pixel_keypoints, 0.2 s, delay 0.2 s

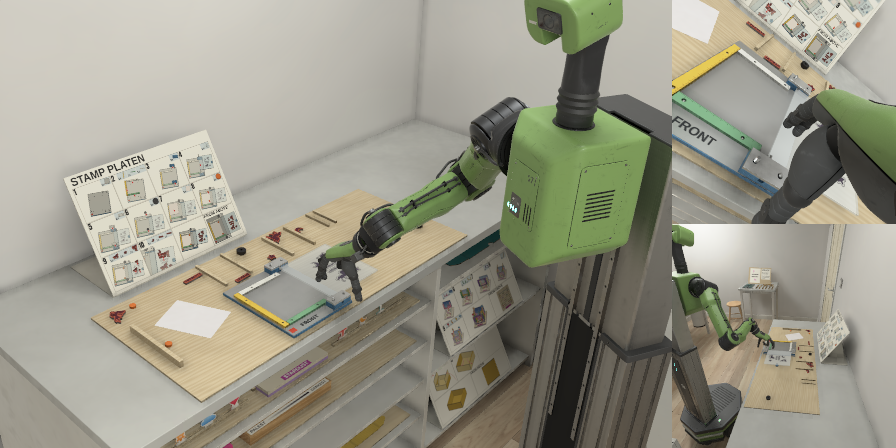R 8 144 1804, -2 86 52, -74 -36 57, 96, tips 15 -11 123, 23 106 124, 6 103 125, -10 40 66. Base. Camera 1067, 2 -87 -49

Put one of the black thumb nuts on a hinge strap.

R504522498521602498484572498t500499500i500500500m500503500r500500500 B500500500
